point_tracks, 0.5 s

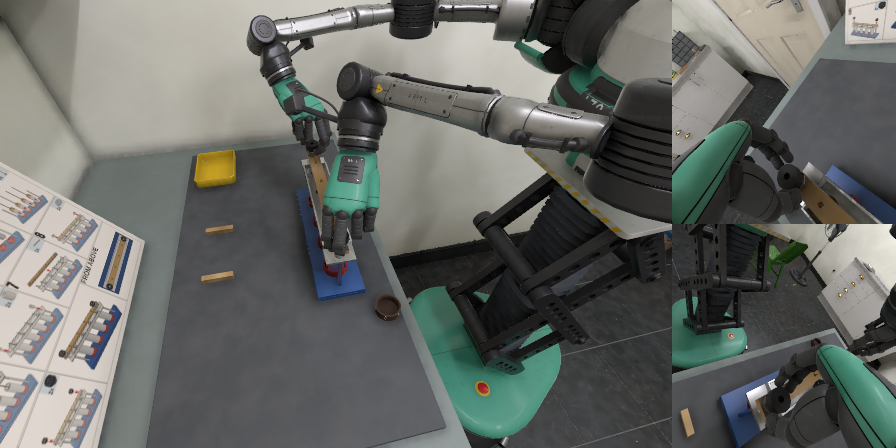R -53 -176 721, 0 71 71, 74 47 -47, 32, tips 15 23 124, 24 70 125, 6 70 125, -10 40 66, -21 39 60. L 6 17 527, 1 71 71, 21 -69 69, 30, tips 15 -25 125, 24 -70 126, 6 -69 125, -10 -40 66, -22 -39 60. Base. Camera 551, 0 -70 -71
0: (307.2, 87.9, 0.636)
1: (302.3, 138.5, 0.733)
2: (319.1, 146.9, 0.709)
3: (0.015, 0.023, 0.124)
4: (0.024, 0.070, 0.125)
5: (0.006, 0.070, 0.125)
6: (-0.010, 0.040, 0.066)
7: (-0.021, 0.039, 0.060)
10: (338.8, 172.7, 0.442)
11: (342.0, 223.0, 0.545)
12: (335.7, 245.3, 0.510)
13: (0.015, -0.025, 0.125)
14: (0.024, -0.070, 0.126)
15: (0.006, -0.069, 0.125)
16: (-0.010, -0.040, 0.066)
17: (-0.022, -0.039, 0.060)
base: (0.000, 0.000, 0.000)

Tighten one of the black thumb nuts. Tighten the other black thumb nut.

0: (307.6, 87.8, 0.636)
1: (307.3, 139.8, 0.729)
2: (314.6, 145.3, 0.713)
3: (0.016, 0.038, 0.121)
4: (0.023, 0.061, 0.124)
5: (0.006, 0.062, 0.123)
6: (-0.010, 0.040, 0.063)
7: (-0.021, 0.039, 0.057)
10: (338.5, 172.4, 0.443)
11: (342.2, 227.7, 0.537)
12: (335.3, 239.6, 0.518)
13: (0.016, -0.041, 0.120)
14: (0.023, -0.061, 0.124)
15: (0.006, -0.063, 0.123)
16: (-0.010, -0.040, 0.062)
17: (-0.020, -0.040, 0.056)
